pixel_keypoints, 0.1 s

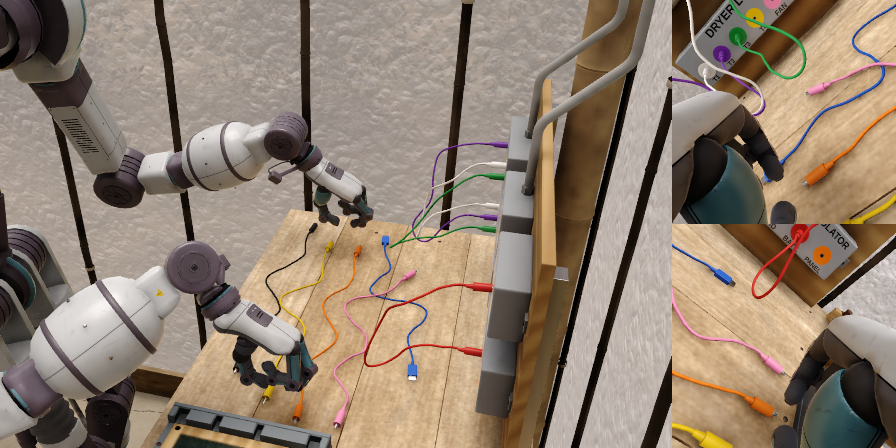R -98 273 1113, 3 93 37, 96 7 -26, 11, tips 24 36 133, 26 81 135, 8 54 93. L 23 2 1551, 11 75 65, -96 -9 26, 12, tips 24 -35 133, 26 -81 135, 9 -54 93. Base. Camera 872, 0 -85 -52

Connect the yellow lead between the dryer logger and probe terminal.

R423637523416729518437734517t500499499i500500500m500500500 L489439502491499503501500505t500500500i500500500m500499500 B500500500
